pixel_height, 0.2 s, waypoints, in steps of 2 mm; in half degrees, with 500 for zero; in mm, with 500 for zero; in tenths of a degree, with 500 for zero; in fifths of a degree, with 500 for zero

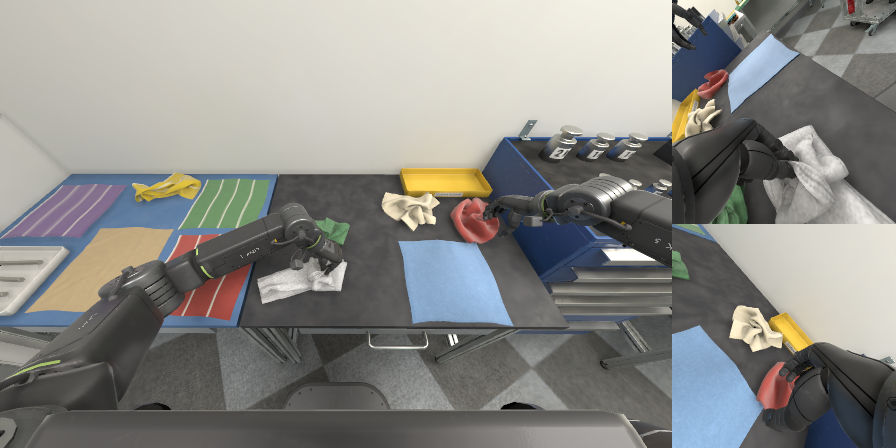R 407 443 366, 0 100 0, -18 0 98, 44, tips 13 11 104, 18 67 105, 3 68 105, -11 68 102, -23 70 92. L -29 563 304, -21 98 -2, -97 -21 -9, 0, tips 13 -34 106, 22 -40 105, 6 -37 105, -8 -36 47, -18 -36 43. Base. Head 0 50. Camera 1396, 0 77 64, 100 0 0

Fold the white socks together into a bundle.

R494224476500500500501t500500500i500500500m500500500r500501500l500500500 L326270413500500500501t502478492i495509496m498507496r500500500l500500500 B500500500 E501500
